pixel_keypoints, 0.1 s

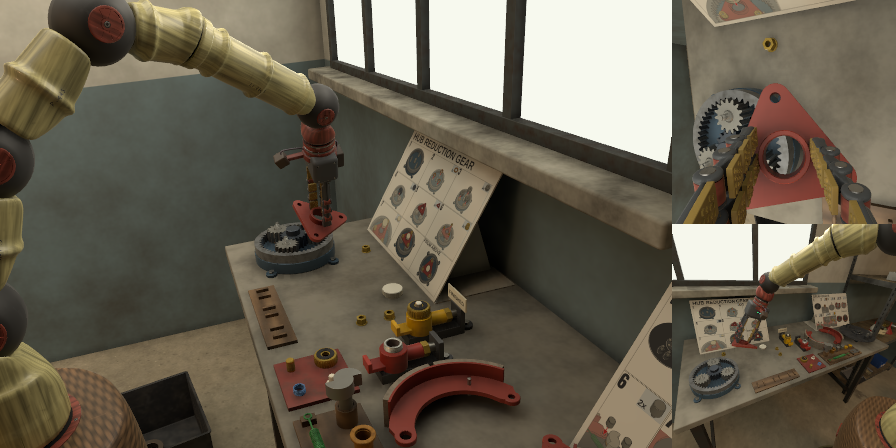R -30 -32 1254, 2 68 73, 30 70 -65, 47. Camera 1432, -8 -92 -39

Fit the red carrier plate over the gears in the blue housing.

R456405557466460540471479540
